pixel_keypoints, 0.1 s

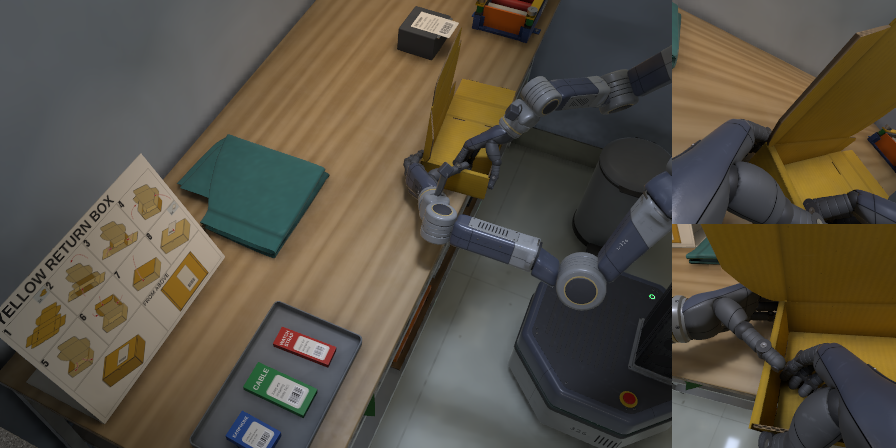R 324 -101 1552, -11 97 22, -85 -21 49, 59, tips 16 9 124, 20 84 125, 4 81 125, -12 77 121, -26 79 109. L 241 -142 1558, 58 -39 71, 81 41 -43, 96, tips 36 16 121, 21 -96 127, 4 -106 126, -12 -107 121, -28 -104 102. Base. Camera 2008, -1 -61 -79

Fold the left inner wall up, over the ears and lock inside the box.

R644361503650440504624435500t499505500i501499500m500499500r499500500l499500500 L577438506621425508582399504t466493502i499500500m500500500r500500500l500500500 B500500500
